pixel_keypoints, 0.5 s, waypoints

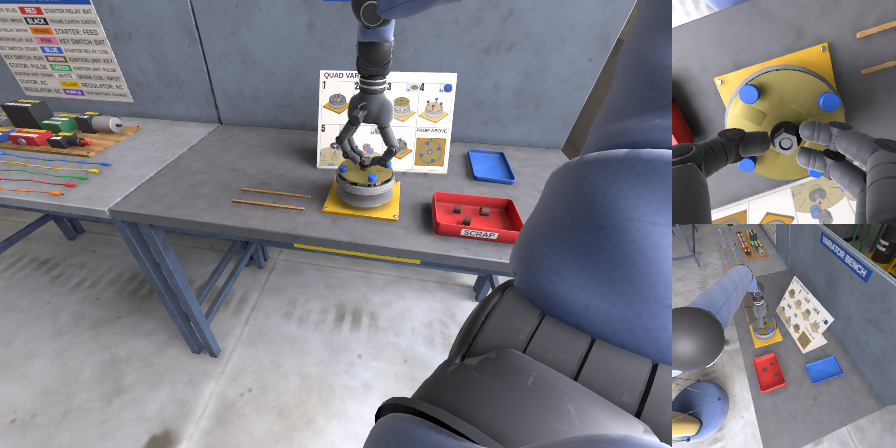R 80 -163 784, 0 77 63, -85 -33 40, 27, tips 0 -25 158, 15 24 160, -15 24 161. Base. Head -43 39. Camera 482, 0 -78 -63

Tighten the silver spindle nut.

R533337503537404524522408482t500500500i500499500m500500500 B500500500
